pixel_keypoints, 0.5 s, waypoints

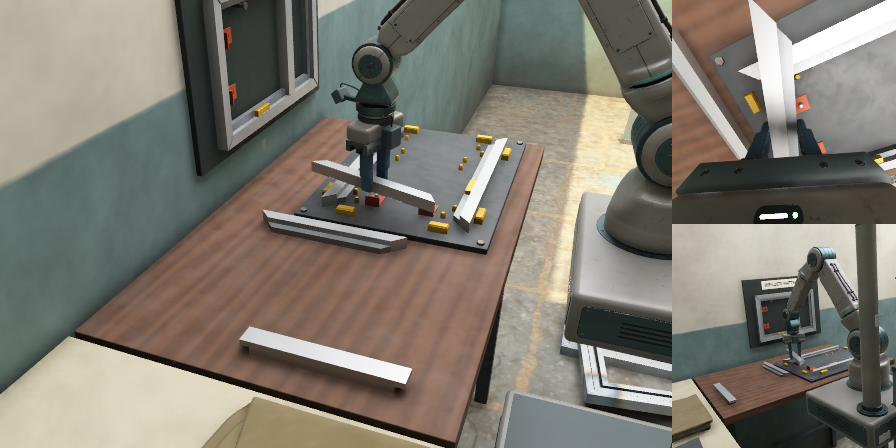R 71 -80 1182, 1 87 50, 64 -39 66, 35. Camera 588, -1 -87 -50

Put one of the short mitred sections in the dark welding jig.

R560365481554466481561449482
